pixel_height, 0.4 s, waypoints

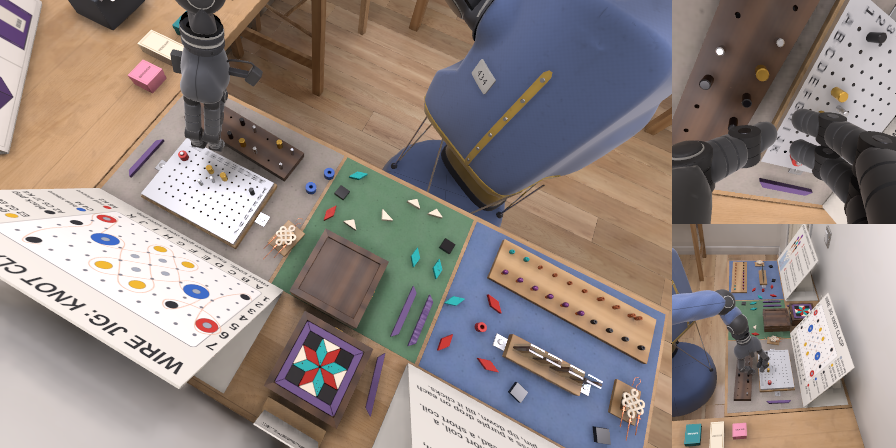R -202 561 380, -17 96 -20, -7 -22 -97, 12, tips 0 -18 176, 15 16 178, -15 16 177. Base. Camera 634, 6 94 34, 100 -6 0

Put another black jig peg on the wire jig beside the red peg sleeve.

R221121064501505499499t500500500i500500500m500500500 B500500500
